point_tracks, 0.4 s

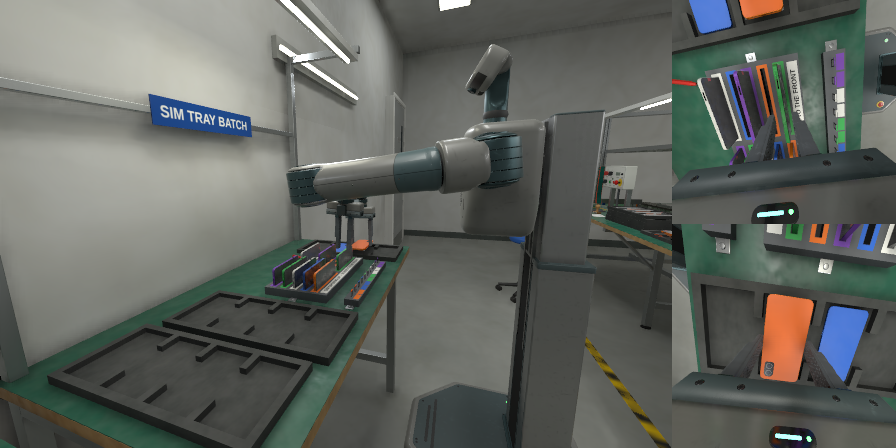R 117 87 1380, 5 98 18, -93 -2 38, 75. L 28 81 1120, -4 98 22, 92 12 -37, 30. Base. Camera 1193, -2 -98 -19
0: (359.4, 216.2, 1.359)
1: (370.3, 242.3, 1.362)
2: (350.7, 241.4, 1.398)
10: (343.9, 213.3, 1.094)
11: (348.7, 245.7, 1.111)
12: (336.2, 243.8, 1.129)
base: (0.000, 0.000, 0.000)

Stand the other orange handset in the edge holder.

0: (344.3, 206.0, 1.315)
1: (363.0, 227.8, 1.286)
2: (347.3, 234.4, 1.330)
10: (367.7, 200.1, 1.116)
11: (357.1, 228.4, 1.165)
12: (347.7, 220.4, 1.181)
